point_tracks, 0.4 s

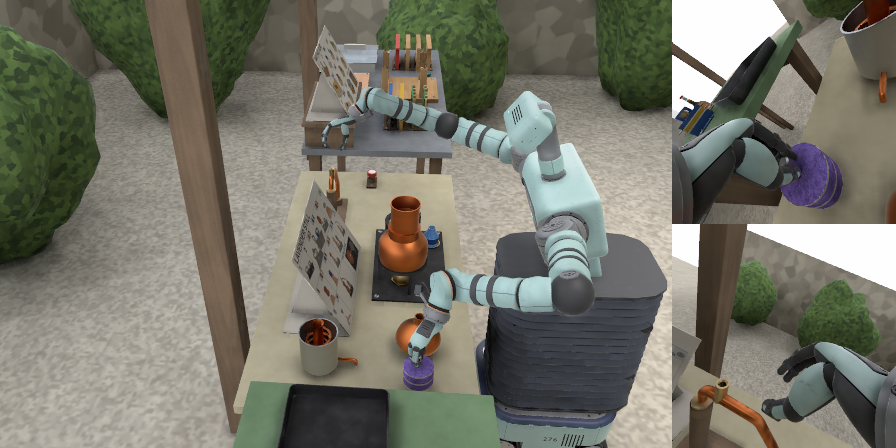R -7 -262 1996, -19 96 19, -98 -21 7, 35, tips 13 15 104, 18 64 105, 4 63 105. L 202 333 1462, 3 82 57, 61 -46 64, 6, tips 12 -27 104, 19 -45 106, 4 -46 105. Base. Camera 1922, -2 -82 -57
0: (339.8, 109.3, 1.974)
1: (341.0, 146.6, 1.995)
2: (324.9, 143.3, 1.998)
3: (0.013, 0.015, 0.104)
4: (0.018, 0.064, 0.105)
5: (0.004, 0.063, 0.105)
10: (419.5, 322.8, 1.394)
11: (419.6, 355.0, 1.471)
12: (414.1, 361.5, 1.454)
13: (0.012, -0.027, 0.104)
14: (0.019, -0.045, 0.106)
15: (0.004, -0.046, 0.105)
base: (0.000, 0.000, 0.000)

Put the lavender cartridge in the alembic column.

0: (339.3, 109.5, 1.975)
1: (340.6, 146.8, 1.996)
2: (324.5, 143.5, 1.999)
10: (394.7, 298.1, 1.406)
11: (395.5, 332.2, 1.480)
12: (390.4, 336.5, 1.469)
13: (0.014, -0.040, 0.100)
14: (0.017, -0.037, 0.103)
15: (0.004, -0.043, 0.103)
